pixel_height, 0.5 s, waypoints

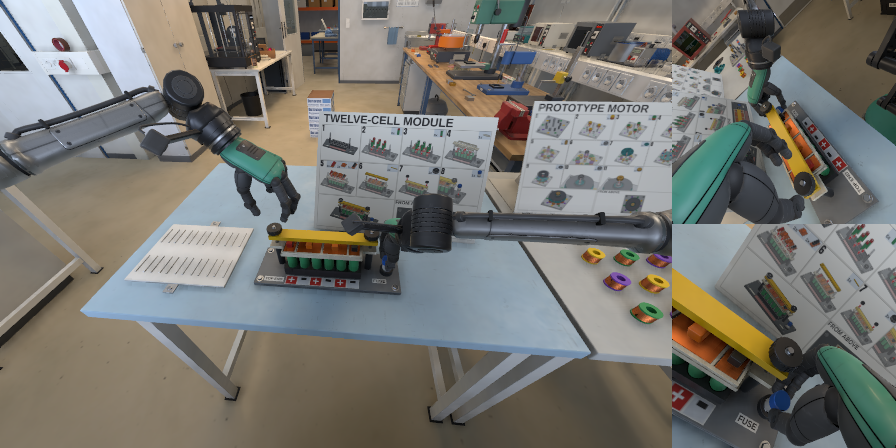R 108 403 337, -3 100 -1, 8 1 100, 15, tips 16 30 124, 24 60 125, 6 60 124, -10 43 56, -22 42 50. L -131 290 364, 0 100 1, -98 0 18, 44, tips 16 -18 124, 24 -76 126, 6 -76 125, -10 -40 66, -22 -39 59. Base. Head 6 35. Camera 453, -1 66 75, 100 1 0

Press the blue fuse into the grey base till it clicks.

R387258051499500500485t502522492i498489496m499491496r500500500l501499500 L270210163500500500501t500500500i500499500m499500500r500500500l501500499 B500500500 E500499
